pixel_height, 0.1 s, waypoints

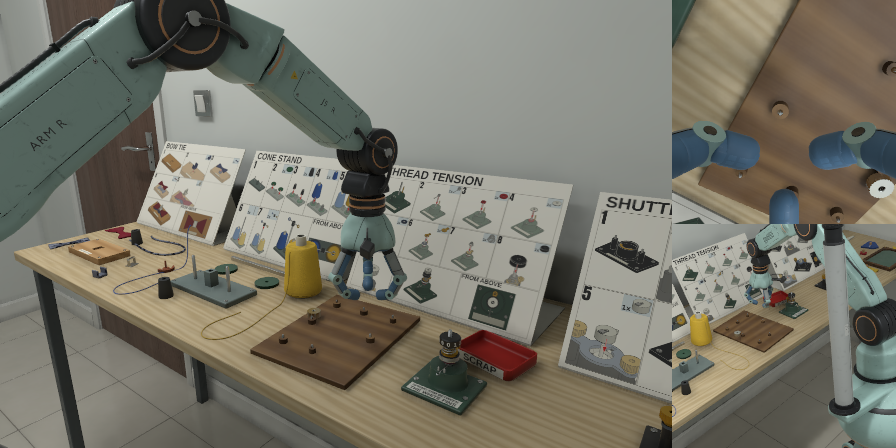R 47 360 785, 0 100 -1, -83 1 56, 33, tips 0 -24 133, 21 12 133, -21 12 133. Camera 459, -1 28 96, 100 2 0

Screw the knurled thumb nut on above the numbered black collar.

R334291080500498502501t500500500i500500500m500500500
